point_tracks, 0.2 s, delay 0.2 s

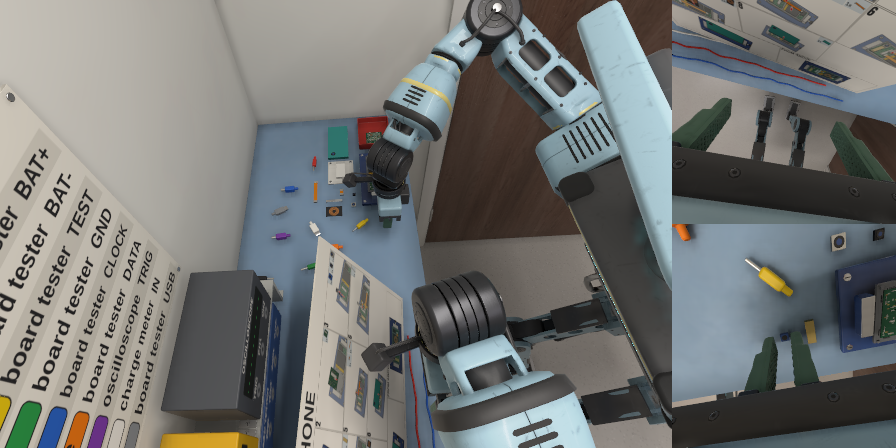R 123 -12 915, 9 54 84, -1 -84 55, 17. L 138 201 549, 9 54 83, -5 -83 55, 110. Base. Camera 796, -9 -54 -83
0: (387.4, 187.2, 0.815)
1: (386.6, 224.5, 0.905)
2: (385.3, 211.9, 0.925)
10: (442.1, 337.3, 0.449)
11: (421.8, 318.0, 0.585)
12: (438.8, 411.1, 0.513)
base: (0.000, 0.000, 0.000)

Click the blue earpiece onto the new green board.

0: (387.2, 189.7, 0.824)
1: (386.3, 226.4, 0.914)
2: (385.0, 213.9, 0.934)
10: (442.4, 337.3, 0.449)
11: (422.0, 317.9, 0.585)
12: (439.0, 411.1, 0.513)
